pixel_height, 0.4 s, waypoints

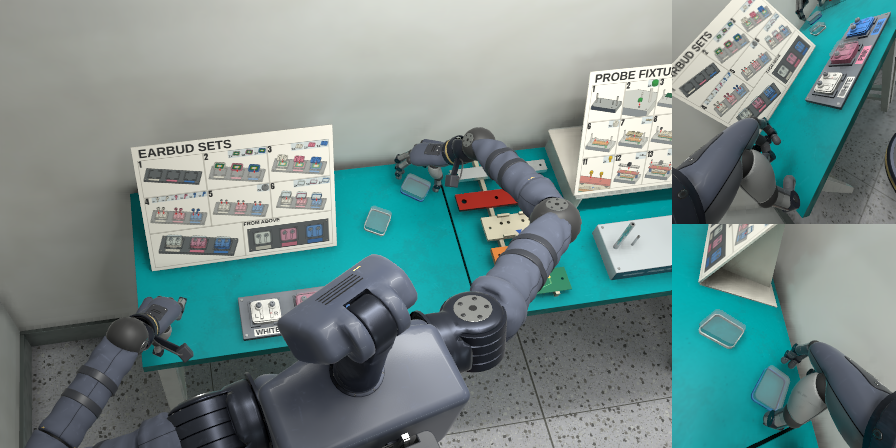R 317 1617 1091, 0 100 0, -90 0 43, 76, tips 15 1 125, 24 92 125, 6 92 125, -10 40 66, -21 39 60. L -218 1582 667, 0 100 0, -33 0 -94, 32, tips 16 -14 108, 16 -79 109, 6 -43 74, -10 -40 66, -21 -39 60. Base. Camera 1659, 6 86 51, 100 -7 0

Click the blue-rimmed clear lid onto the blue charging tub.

R415184018500502500501t500500500i500500500m500500500r500500500l500500500 L171332077500500500499t500500500i500500500m500500500r500500500l500500500 B500500500
